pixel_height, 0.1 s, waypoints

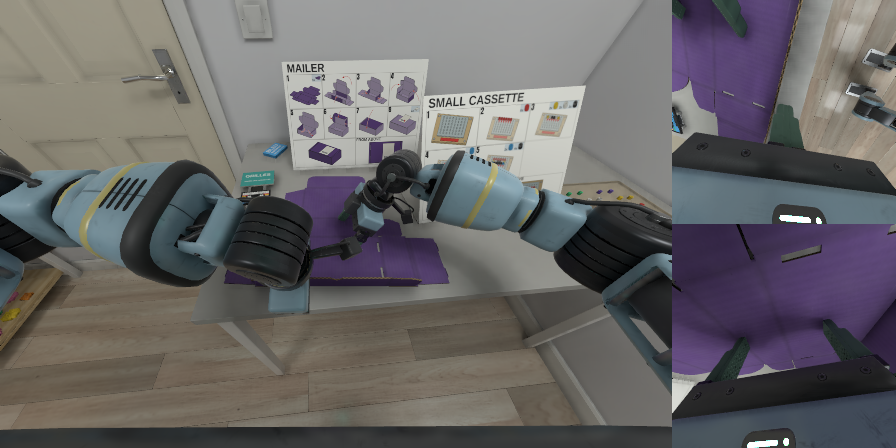R 20 430 355, -47 88 0, 1 1 -100, 103. L -62 378 191, 1 96 27, 4 27 -96, 0. Base. Camera 448, 0 74 67, 100 0 0

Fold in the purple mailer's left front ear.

R343236003503501499501 L294292064491476496500 B500500500
